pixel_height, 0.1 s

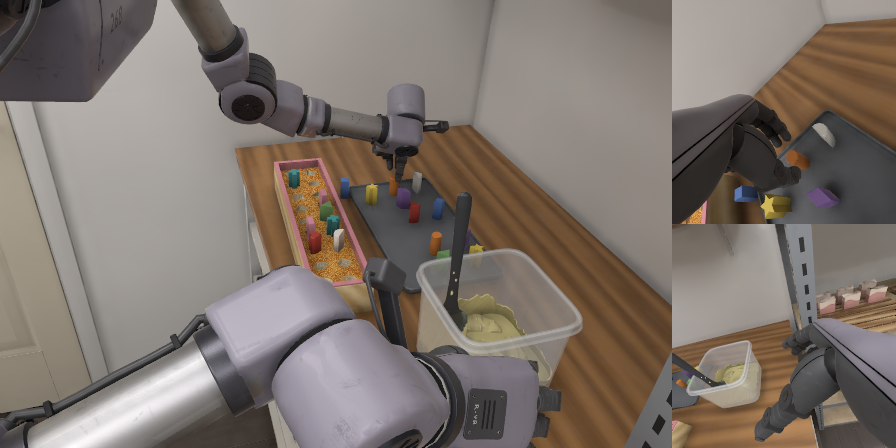R 127 401 359, 2 68 73, 99 7 -9, 96, tips 15 -12 123, 26 105 124, 5 106 125, -16 106 122, -40 102 103. L 152 629 1150, 0 100 0, 7 0 -100, 36, tips 15 -21 124, 23 -72 125, 5 -73 125, -11 -40 66, -27 -38 59. Base. Camera 698, 1 56 83, 100 -3 0

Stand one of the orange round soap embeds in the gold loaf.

R465371297t500500500 L395171063500500500498t500498500i500501500m500501500r500500500l500500500 B500500500
